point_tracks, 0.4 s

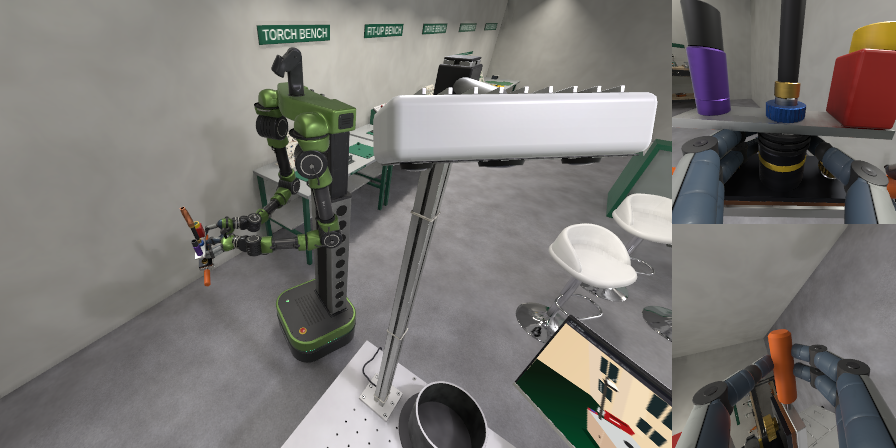R -636 72 1387, -84 55 2, 42 62 67, 16, tips 0 -18 145, 12 15 145, -12 16 145. L -599 113 1252, -94 25 -24, -34 -56 75, 39, tips 0 28 144, 12 -29 146, -12 -28 147. Base. Camera 1866, 1 -81 -59
0: (226.6, 224.3, 1.384)
1: (203.9, 235.4, 1.375)
2: (209.2, 239.7, 1.399)
3: (0.000, -0.018, 0.145)
4: (0.012, 0.015, 0.145)
5: (-0.012, 0.016, 0.145)
10: (228.7, 241.2, 1.281)
11: (201.2, 244.1, 1.275)
12: (200.9, 252.4, 1.230)
13: (0.000, 0.028, 0.144)
14: (0.012, -0.029, 0.146)
15: (-0.012, -0.028, 0.147)
base: (0.000, 0.000, 0.000)

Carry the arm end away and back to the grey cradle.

0: (226.5, 224.4, 1.383)
1: (204.9, 236.4, 1.379)
2: (208.1, 239.0, 1.394)
3: (0.000, 0.009, 0.132)
4: (0.012, -0.008, 0.134)
5: (-0.012, -0.010, 0.131)
10: (228.6, 240.8, 1.279)
11: (201.1, 244.7, 1.267)
12: (200.8, 250.9, 1.234)
13: (0.000, -0.004, 0.131)
14: (0.012, -0.002, 0.137)
15: (-0.012, -0.001, 0.138)
base: (-0.090, 0.007, -0.072)
